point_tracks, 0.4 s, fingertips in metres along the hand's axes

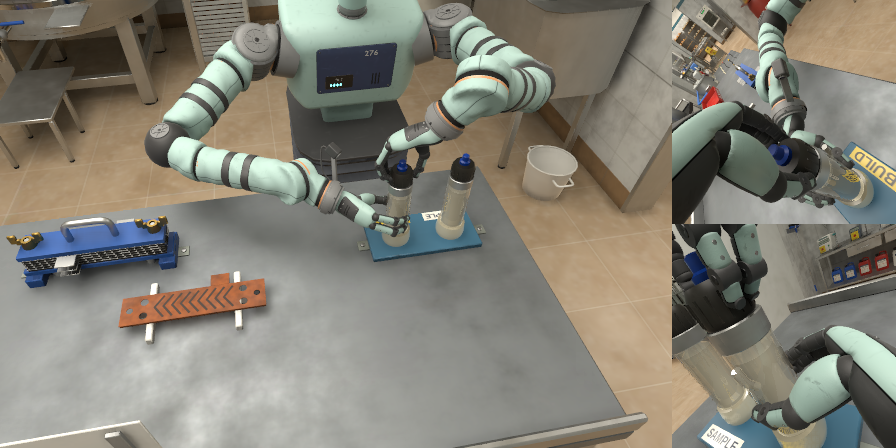R 117 -21 882, 89 1 45, 33 68 -66, 37, tips 14 12 105, 18 61 105, 4 62 105. L 115 -87 817, 1 69 73, 100 1 -2, 33, tips 17 -17 105, 17 -63 105, 3 -61 105. Base. Camera 711, -1 -69 -72
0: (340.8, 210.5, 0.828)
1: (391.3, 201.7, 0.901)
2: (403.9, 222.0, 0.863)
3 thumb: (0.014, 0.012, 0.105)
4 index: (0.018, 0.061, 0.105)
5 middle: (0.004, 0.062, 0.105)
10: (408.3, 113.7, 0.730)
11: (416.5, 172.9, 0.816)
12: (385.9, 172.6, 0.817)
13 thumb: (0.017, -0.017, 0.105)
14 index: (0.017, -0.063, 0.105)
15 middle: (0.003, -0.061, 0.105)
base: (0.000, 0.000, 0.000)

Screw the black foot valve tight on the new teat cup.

0: (340.8, 211.2, 0.826)
1: (391.9, 203.6, 0.897)
2: (402.2, 219.3, 0.868)
3 thumb: (0.014, 0.011, 0.105)
4 index: (0.018, 0.062, 0.105)
5 middle: (0.004, 0.063, 0.104)
10: (408.7, 113.2, 0.730)
11: (416.5, 172.3, 0.816)
12: (386.6, 172.3, 0.817)
13 thumb: (0.017, -0.016, 0.104)
14 index: (0.017, -0.065, 0.105)
15 middle: (0.003, -0.062, 0.105)
